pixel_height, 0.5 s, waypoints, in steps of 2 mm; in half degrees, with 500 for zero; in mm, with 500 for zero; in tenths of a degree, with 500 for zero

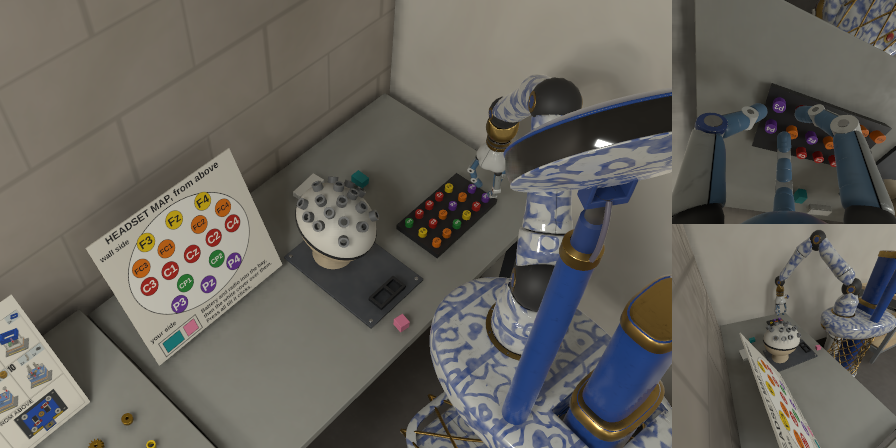R 377 1508 1297, 0 100 -1, -80 -1 -59, 36, tips 0 -31 147, 20 12 147, -20 12 147. Base. Camera 2331, -1 79 61, 100 1 0

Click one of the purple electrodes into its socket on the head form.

R488190399501500500477t500514497i488493495m512493495
